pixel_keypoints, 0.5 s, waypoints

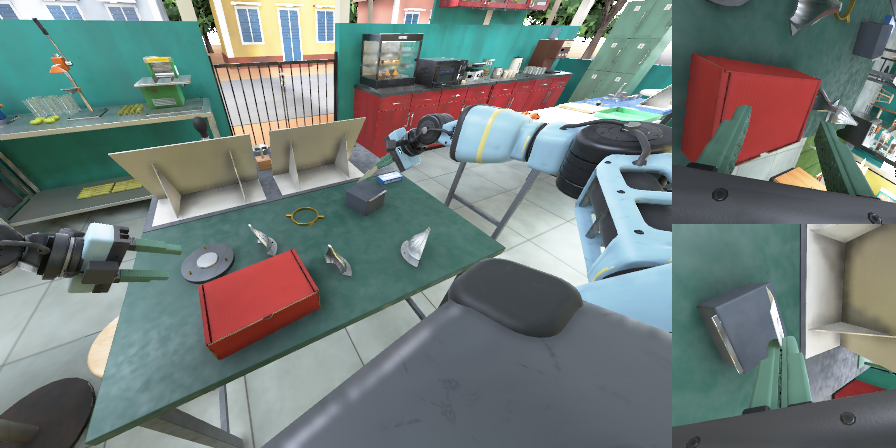R 146 -195 732, -48 19 86, -47 -88 -7, 0. L -341 78 453, 59 20 78, 55 -81 -21, 56. Base. Head -33 41. Camera 1391, 0 -76 -65

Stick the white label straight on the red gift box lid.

R526414274504442317502437318 L244549498 B500500500
